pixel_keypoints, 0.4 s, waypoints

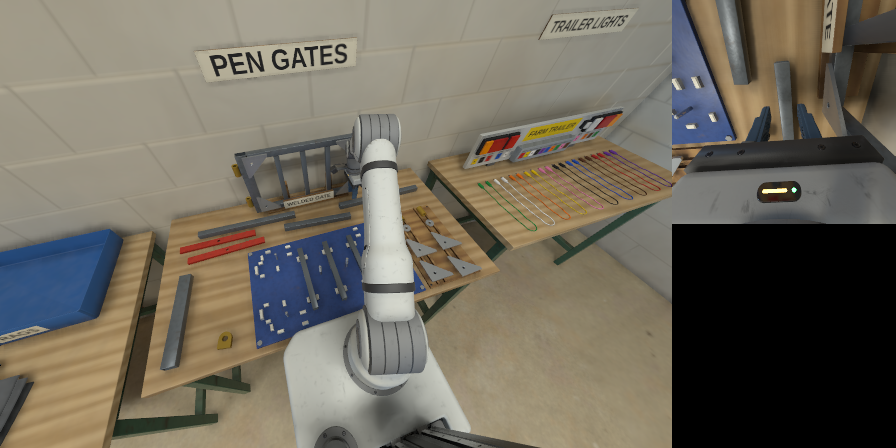R 75 -142 1021, 0 63 78, -31 -74 60, 38. Base. Camera 776, 0 -63 -78

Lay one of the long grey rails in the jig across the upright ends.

R539418536538455533532443532 B500500500
